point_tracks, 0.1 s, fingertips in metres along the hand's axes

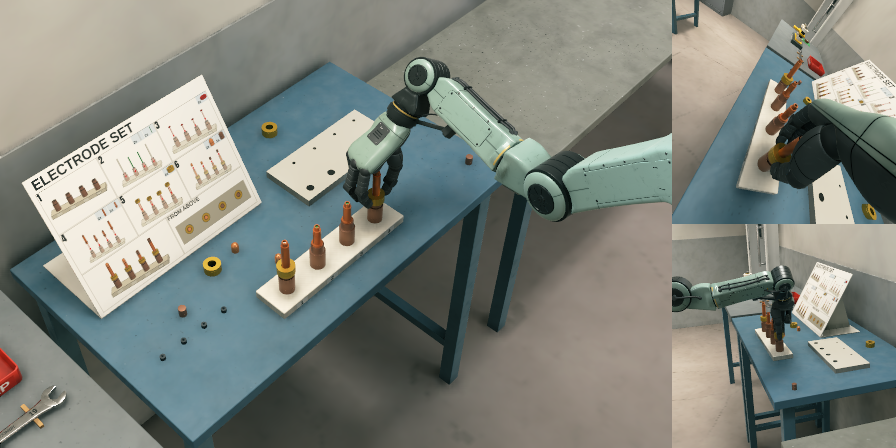R 79 -62 1835, 1 68 74, -85 39 -35, 28, tips 19 32 148, 31 80 150, 8 78 150, -13 49 73. Base. Camera 1402, 0 -68 -74
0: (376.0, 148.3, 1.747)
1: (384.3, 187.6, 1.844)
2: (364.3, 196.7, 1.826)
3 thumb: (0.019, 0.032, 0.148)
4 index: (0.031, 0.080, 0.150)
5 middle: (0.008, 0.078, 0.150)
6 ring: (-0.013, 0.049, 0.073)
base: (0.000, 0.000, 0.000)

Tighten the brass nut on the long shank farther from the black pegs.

0: (376.5, 148.7, 1.746)
1: (382.3, 190.9, 1.838)
2: (366.3, 193.6, 1.833)
3 thumb: (0.020, 0.044, 0.145)
4 index: (0.030, 0.074, 0.149)
5 middle: (0.008, 0.073, 0.148)
6 ring: (-0.013, 0.050, 0.070)
